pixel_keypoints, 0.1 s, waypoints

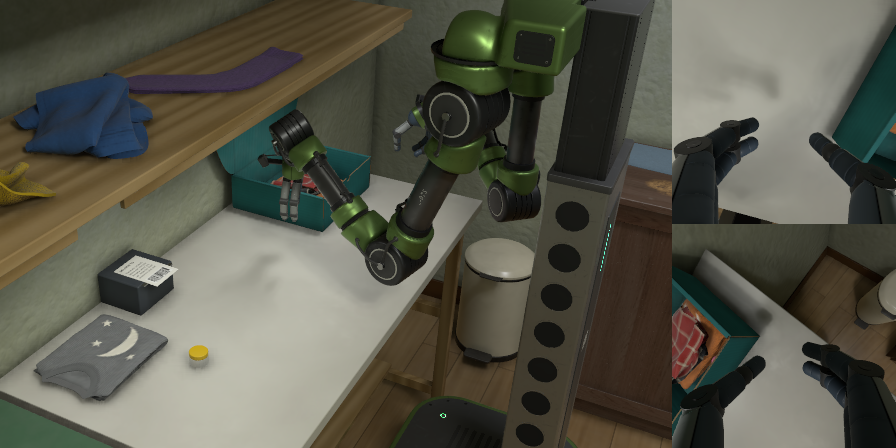R 196 -207 2223, -35 67 65, 91 9 40, 40, tips 0 -29 145, 12 28 147, -12 28 147. L -101 -40 1905, -8 85 51, 16 -50 85, 55, tips 0 36 145, 12 -35 146, -12 -35 146. Base. Camera 1040, 3 -87 -49

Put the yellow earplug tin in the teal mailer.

R589336500560383499581387501t500501500i500499500m500499500 L437443452436499456432528450t500500500i500501500m500500500 B500500500
